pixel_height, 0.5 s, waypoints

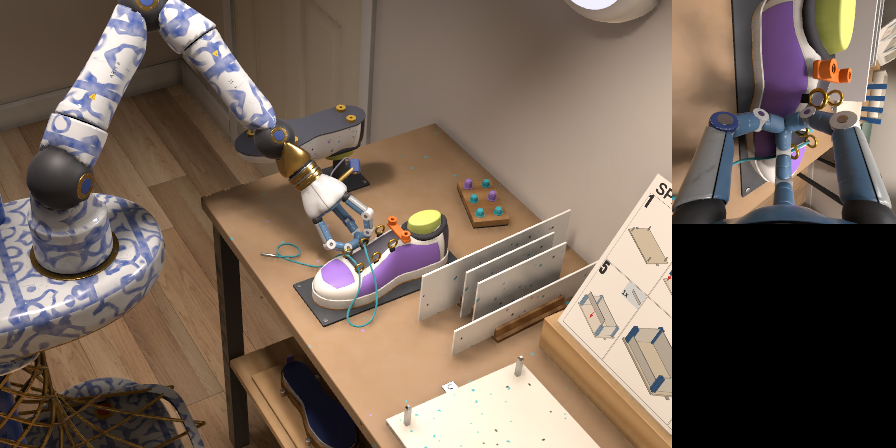R 71 1242 1416, 65 66 -38, -2 -48 -88, 1, tips 0 -8 131, 8 3 132, -8 4 132. Base. Camera 1313, 1 65 76, 100 -2 0

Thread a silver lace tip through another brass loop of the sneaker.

R357240073527495519499t500503498i492497495m507496495 B500500500
